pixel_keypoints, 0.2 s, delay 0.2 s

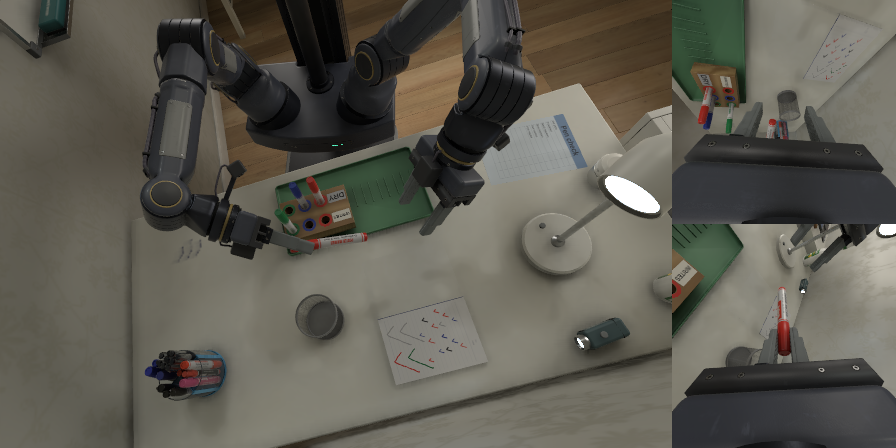R -53 38 599, 91 31 29, 30 0 -95, 16. L 137 -19 597, -27 65 71, 38 75 -54, 60. Base. Camera 774, -17 -35 -92

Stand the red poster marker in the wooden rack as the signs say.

R405483484469520501474517530 L598345556591457547558420536 B500500500
